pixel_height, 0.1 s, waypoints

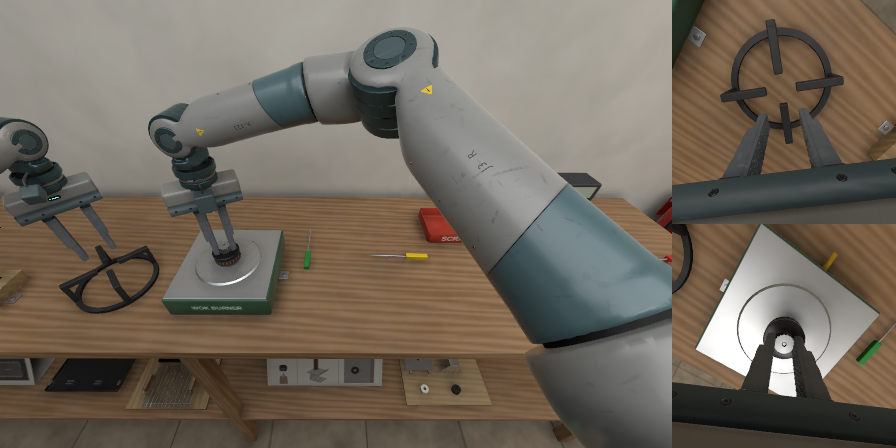R -248 433 435, 1 100 0, 90 0 43, 23. L -546 452 443, 0 100 0, -71 0 -70, 42. Base. Head -15 40. Camera 540, 0 65 76, 100 0 0

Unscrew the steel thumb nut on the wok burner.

R223244106500378501496 L096247087499500501500 B500500501 E505500
